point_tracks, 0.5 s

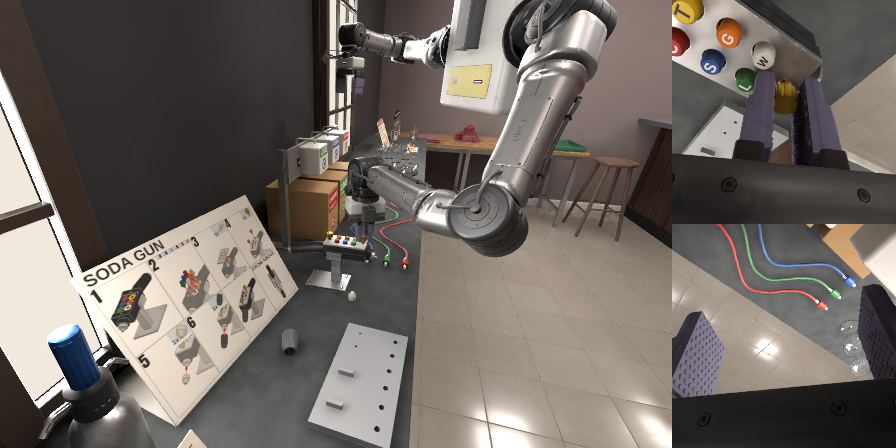R 48 -490 1138, -5 92 39, -57 -35 75, 94. L 74 29 835, -1 91 42, 98 -7 17, 16. Base. Camera 549, 1 -91 -42
0: (350.4, 51.8, 1.092)
1: (357.8, 89.4, 1.096)
2: (339.1, 88.6, 1.181)
10: (364.8, 191.2, 0.784)
11: (368.9, 233.2, 0.838)
12: (355.9, 234.2, 0.832)
base: (0.000, 0.000, 0.000)

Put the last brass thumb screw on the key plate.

10: (364.9, 191.2, 0.785)
11: (367.8, 234.7, 0.830)
12: (357.3, 232.5, 0.841)
